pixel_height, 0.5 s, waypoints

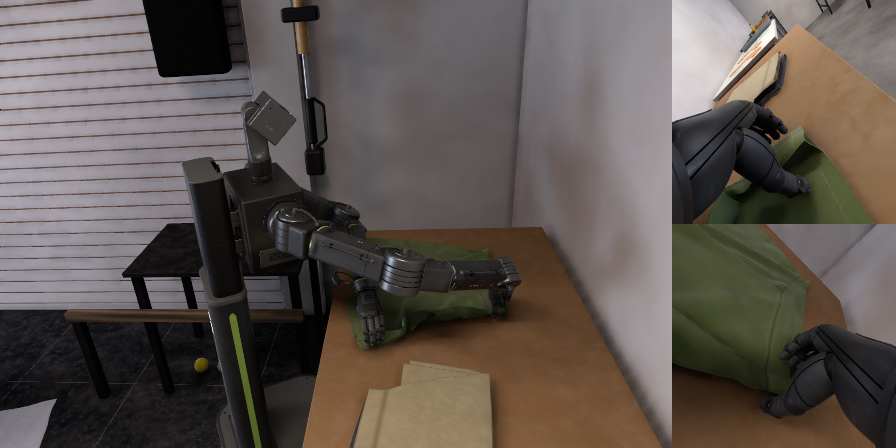R 374 866 1198, 1 100 3, 27 -3 96, 50, tips 13 8 105, 18 71 106, 3 71 105, -10 71 103, -23 73 92. L 14 865 1113, 1 99 -16, -9 16 98, 59, tips 13 -4 105, 17 -74 105, 3 -76 105, -11 -75 102, -23 -75 92. Base. Camera 888, -3 43 90, 100 8 0

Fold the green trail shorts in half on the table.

R494307021500500500501t500500500i500500500m500500500r500500500l500500500 L366334021500500500476t500486500i500511500m500512500r500511500l500511500
